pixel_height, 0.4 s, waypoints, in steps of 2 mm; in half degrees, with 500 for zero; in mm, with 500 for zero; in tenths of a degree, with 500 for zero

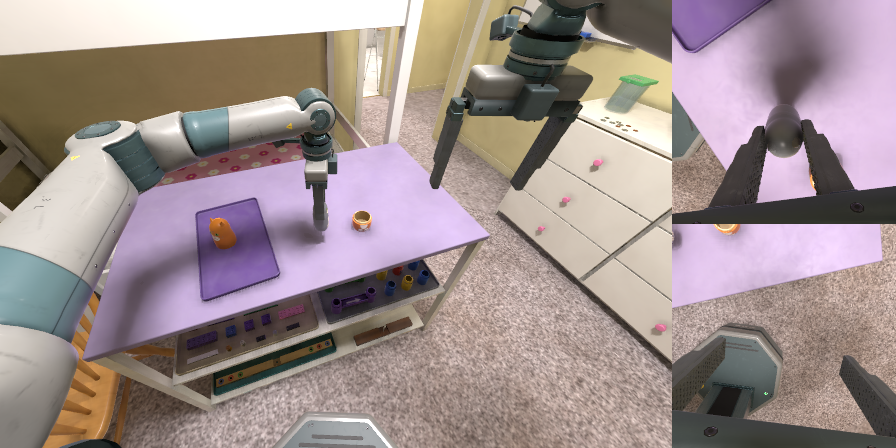R 238 264 351, 0 100 0, 100 0 -3, 128. L -42 472 501, 0 100 -1, 0 1 100, 39. Base. Camera 1356, 0 73 69, 100 0 0

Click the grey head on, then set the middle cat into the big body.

R476179546500500500500 L347200443501599499490 B500500500
